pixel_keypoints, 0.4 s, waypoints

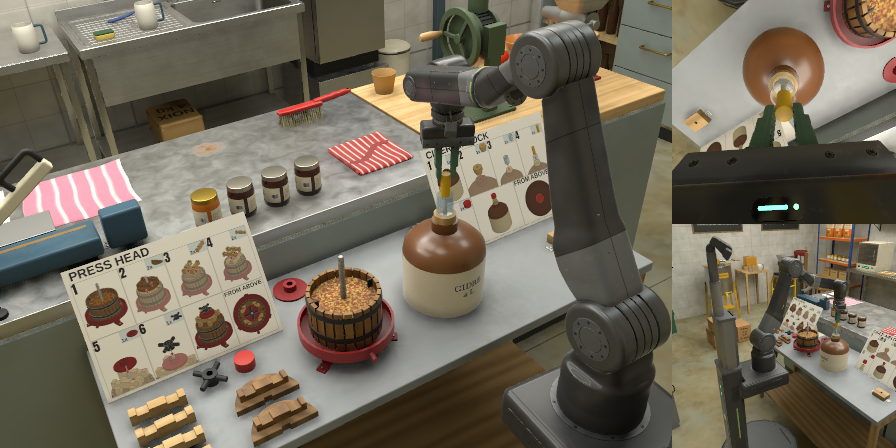R 245 -116 1447, 6 84 54, -100 6 2, 21. Base. Camera 1828, -7 -83 -55

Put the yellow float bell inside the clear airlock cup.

R610367511612438511603439511 B500500500
